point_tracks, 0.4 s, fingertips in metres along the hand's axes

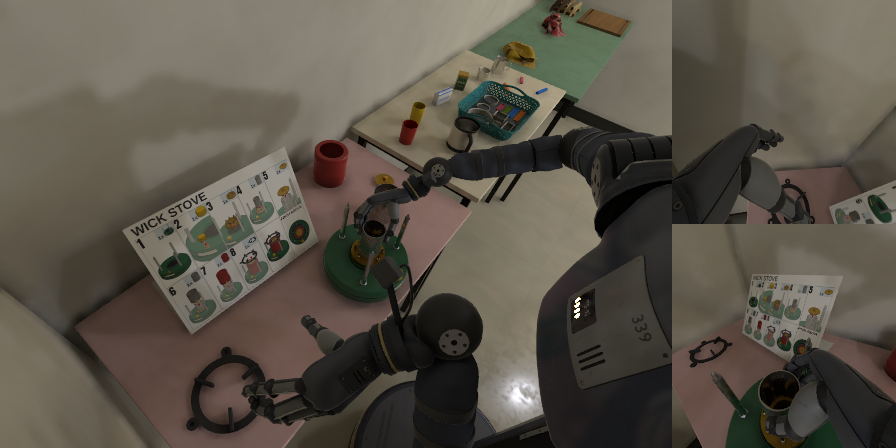R 92 23 910, -30 94 16, -94 -32 14, 53, tips 14 9 124, 21 77 126, 4 78 126, -13 72 121, -27 74 109. L -72 177 478, -70 4 71, 54 -62 57, 96, tips 15 12 123, 21 -106 124, 4 -106 125, -13 -107 122, -28 -104 102. Camera 1621, 10 -63 -77
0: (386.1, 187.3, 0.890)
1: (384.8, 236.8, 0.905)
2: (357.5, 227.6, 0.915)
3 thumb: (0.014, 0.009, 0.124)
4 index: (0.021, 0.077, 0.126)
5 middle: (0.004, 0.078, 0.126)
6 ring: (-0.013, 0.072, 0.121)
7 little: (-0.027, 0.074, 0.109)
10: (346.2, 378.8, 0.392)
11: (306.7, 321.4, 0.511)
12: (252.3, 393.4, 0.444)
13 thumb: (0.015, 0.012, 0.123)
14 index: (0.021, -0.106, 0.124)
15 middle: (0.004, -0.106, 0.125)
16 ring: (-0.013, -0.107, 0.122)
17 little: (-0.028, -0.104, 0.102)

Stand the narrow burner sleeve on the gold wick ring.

0: (385.2, 190.8, 0.900)
1: (381.2, 238.9, 0.915)
2: (359.7, 231.5, 0.924)
3 thumb: (0.015, 0.025, 0.123)
4 index: (0.021, 0.069, 0.124)
5 middle: (0.005, 0.073, 0.125)
6 ring: (-0.012, 0.070, 0.121)
10: (346.2, 378.9, 0.392)
11: (306.7, 321.5, 0.511)
12: (252.2, 393.5, 0.444)
